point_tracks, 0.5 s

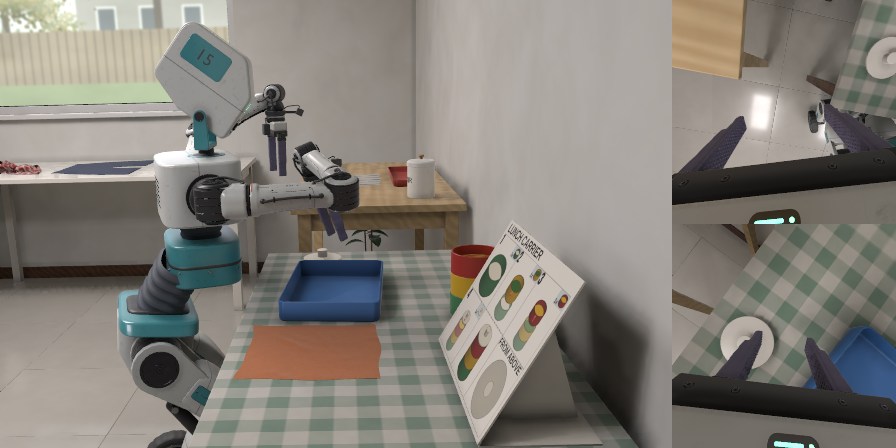R 2 29 2000, 33 88 35, 45 18 -87, 70. L -200 -186 2309, 3 97 22, 31 20 -93, 128. Base. Camera 571, -3 -98 -22
0: (322.2, 196.7, 1.958)
1: (328.8, 229.7, 2.040)
2: (342.6, 235.6, 1.961)
10: (275.4, 133.8, 2.283)
11: (282.1, 171.7, 2.241)
12: (272.1, 166.2, 2.378)
base: (0.000, 0.000, 0.000)

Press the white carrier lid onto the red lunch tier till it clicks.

0: (307.6, 198.3, 2.019)
1: (313.9, 230.1, 2.101)
2: (327.7, 235.8, 2.024)
10: (275.3, 133.8, 2.283)
11: (282.1, 171.7, 2.241)
12: (272.0, 166.3, 2.378)
